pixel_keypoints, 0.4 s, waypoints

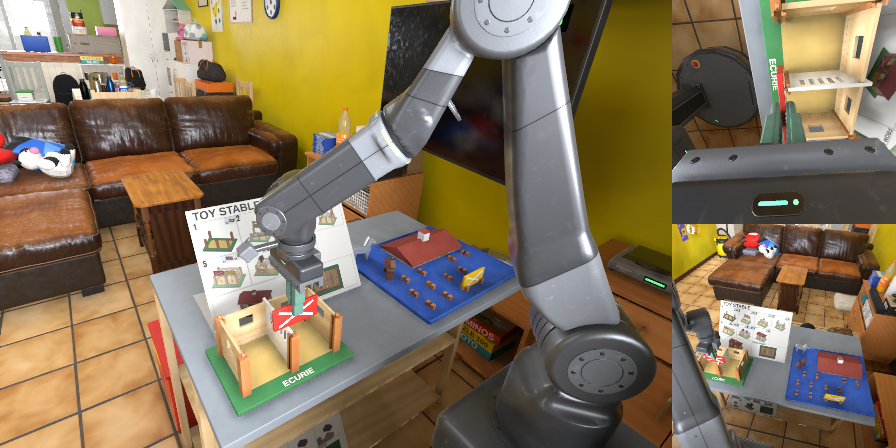R -77 156 690, -5 90 44, -59 -38 71, 5. Base. Camera 1383, 6 -90 -44

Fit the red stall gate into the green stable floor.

R429562461433650466428640461 B500500500
